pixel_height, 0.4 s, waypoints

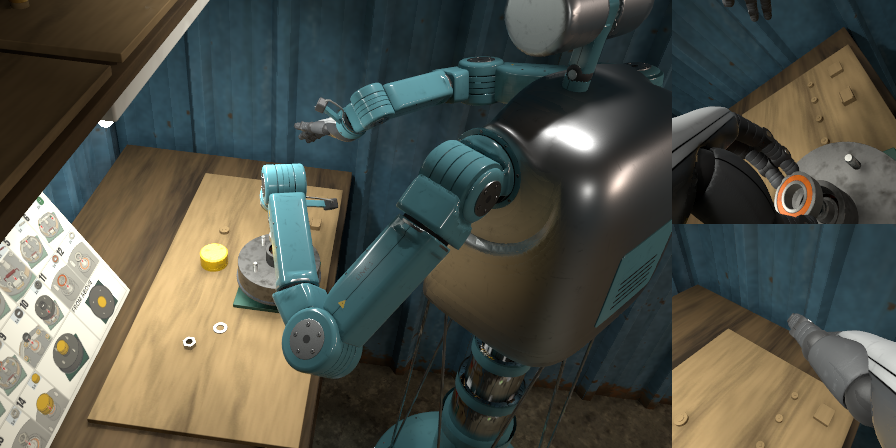R -12 748 1123, -51 83 -22, -12 19 97, 28, tips 55 104 74, 26 141 100, 4 154 102. L -52 805 951, 0 100 0, 24 0 -97, 35, tips 16 -21 124, 24 -71 125, 6 -71 125. Base. Camera 962, 5 63 77, 100 -7 0

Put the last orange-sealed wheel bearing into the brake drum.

R304161214499501501501t500500500i500503496m500500500 L278239140500499500485t500491498i499506499m500505498 B500500500
